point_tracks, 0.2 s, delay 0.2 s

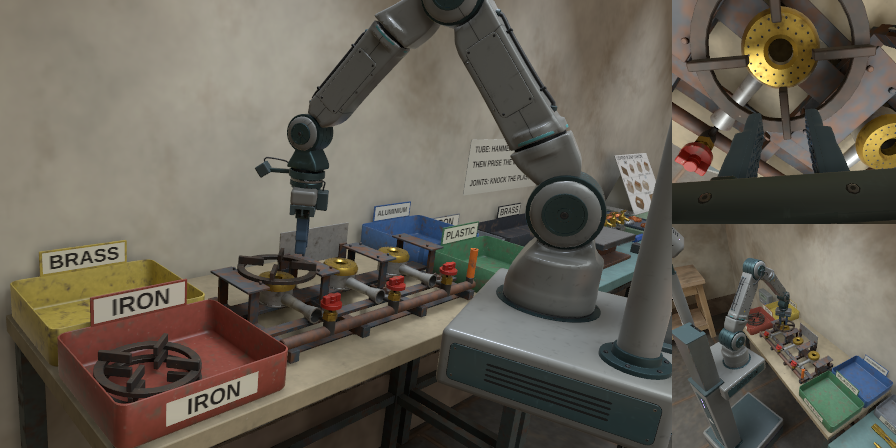R -69 41 1138, -9 96 27, 3 -27 96, 34. Base. Camera 470, 9 -96 -26
0: (305.1, 184.8, 1.106)
1: (299.1, 247.6, 1.112)
2: (301.6, 239.6, 1.164)
base: (0.000, 0.000, 0.000)

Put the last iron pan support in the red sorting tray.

0: (303.0, 201.3, 1.115)
1: (297.1, 263.5, 1.121)
2: (299.7, 254.8, 1.173)
